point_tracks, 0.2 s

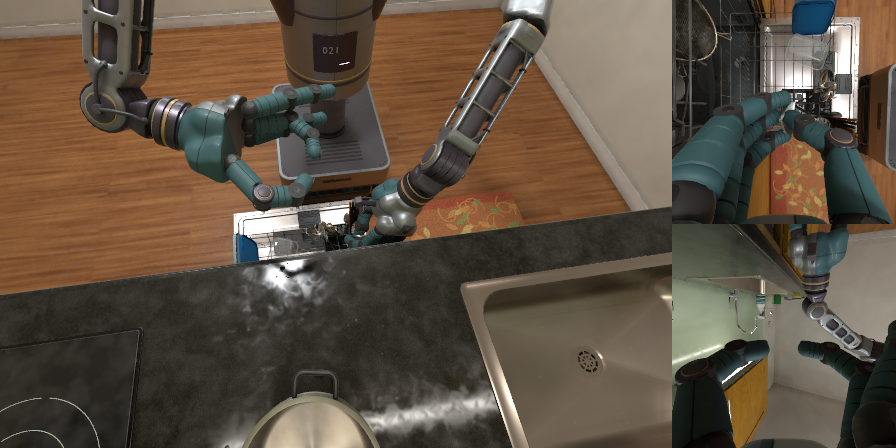R -36 -102 585, 95 27 14, 17 -85 50, 44, tips 0 -38 208, 37 164 206, 0 35 210, -37 164 207. L 73 42 939, -45 48 75, -16 -87 47, 0, tips 0 13 231, 37 -1 231, 0 -15 236, -37 2 228. Camera 1499, 3 -45 -89
0: (250.3, 146.8, 0.568)
1: (311.6, 180.8, 0.569)
2: (318.7, 153.9, 0.601)
3: (0.000, -0.038, 0.208)
4: (0.037, 0.164, 0.206)
5: (0.000, 0.035, 0.210)
6: (-0.037, 0.164, 0.207)
10: (382.9, 216.8, 0.849)
11: (359.3, 234.2, 0.944)
12: (360.6, 240.3, 0.935)
13: (0.000, 0.013, 0.231)
14: (0.037, -0.001, 0.231)
15: (0.000, -0.015, 0.236)
16: (-0.037, 0.002, 0.228)

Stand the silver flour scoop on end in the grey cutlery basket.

0: (250.3, 146.9, 0.568)
1: (311.7, 181.0, 0.569)
2: (318.7, 153.9, 0.602)
10: (380.3, 223.5, 0.874)
11: (357.6, 241.7, 0.966)
12: (359.0, 247.5, 0.955)
13: (0.000, -0.002, 0.225)
14: (0.037, 0.002, 0.229)
15: (0.000, 0.011, 0.224)
16: (-0.037, 0.006, 0.226)
